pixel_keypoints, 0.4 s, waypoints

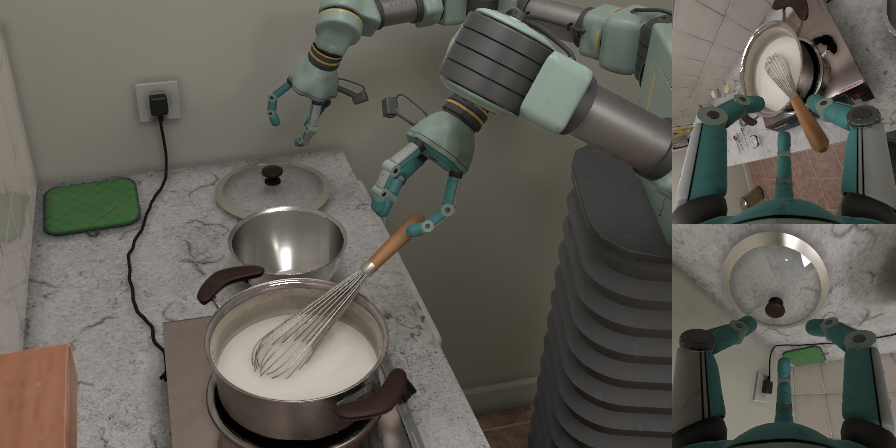R -78 -182 1652, -36 72 59, -62 29 -73, 61, tips 0 -43 146, 31 18 146, -31 18 146. L 78 -15 1175, -58 82 1, -26 -19 95, 54, tips 0 38 147, 29 -17 147, -29 -17 147. Camera 937, 0 -83 -56

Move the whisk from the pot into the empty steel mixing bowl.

R464322538458386539422397535t500497500i508505501m492505501 L607385504548486500563499508t500497500i501500500m499500500
